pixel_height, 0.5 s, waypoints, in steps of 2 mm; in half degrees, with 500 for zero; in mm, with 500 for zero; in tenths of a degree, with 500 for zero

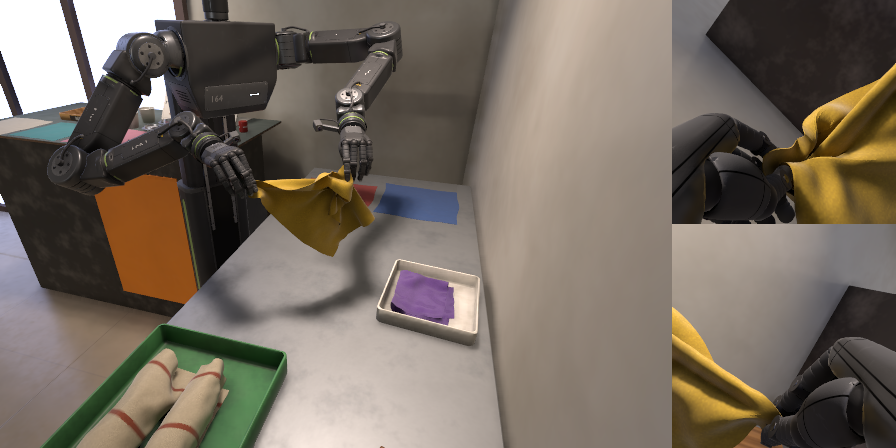R -155 287 666, 54 76 -36, 41 -61 -68, 0, tips 12 33 106, 17 43 106, 5 42 106, -11 39 103, -23 40 92. L 34 286 736, 3 88 -47, -5 47 88, 0, tips 18 -56 95, 18 -66 106, 4 -35 103, -11 -38 102, -23 -40 91. Base. Camera 1383, 1 48 88, 100 -3 0

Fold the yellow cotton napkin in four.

R247188548t504531486i499484494m499492496r500500500l500500500 L348176549t498496498i500504500m500502499r500499500l500500500 B500500500
